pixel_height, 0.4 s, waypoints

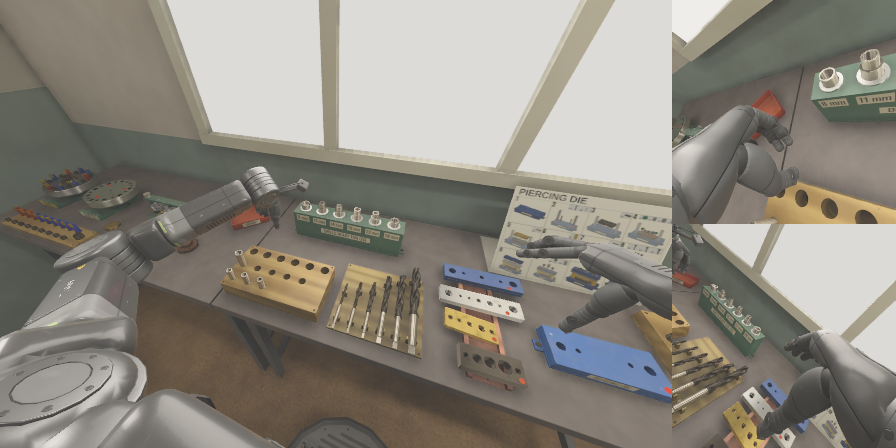R 337 312 206, -18 93 33, -13 -36 92, 96, tips 15 -12 123, 21 106 124, 4 106 125, -13 107 122, -28 104 102. L -194 469 555, 0 100 1, 31 1 -95, 28, tips 15 -25 124, 24 -68 125, 6 -68 125, -10 -39 65, -22 -39 59. Base. Head 21 41. Camera 626, 0 66 76, 100 0 0

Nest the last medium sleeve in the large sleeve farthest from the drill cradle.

R545286315 L235247129499511499501t500500500i500500500m500500500r500499501l500500500 B500500500 E500500
